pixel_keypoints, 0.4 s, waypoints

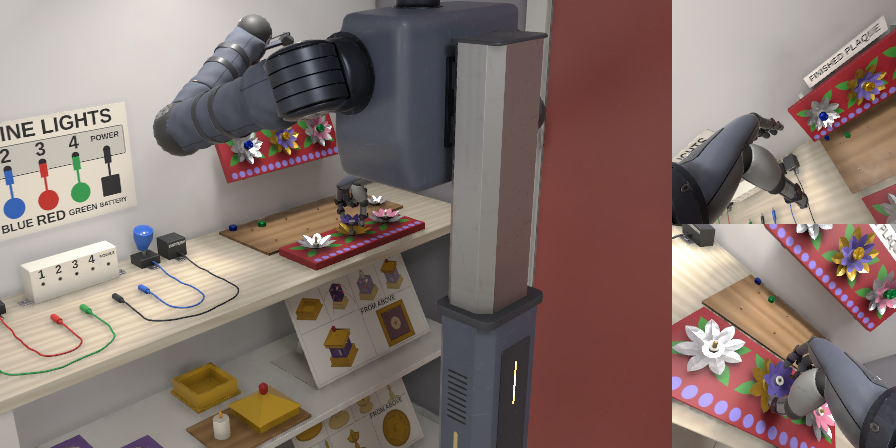R 38 -14 1832, 2 93 36, -68 -25 69, 30, tips 15 15 124, 15 78 125, 6 44 70, -10 40 63, -21 40 57. L -222 -232 1707, 2 94 35, 69 24 -69, 96, tips 15 12 123, 21 -106 124, 4 -106 125, -13 -107 122, -28 -104 102. Base. Camera 683, -2 -94 -35

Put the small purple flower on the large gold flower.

R514419501520494503510488498t500502500i500497500m500500501r500500500l500500500 L396261500 B500500500
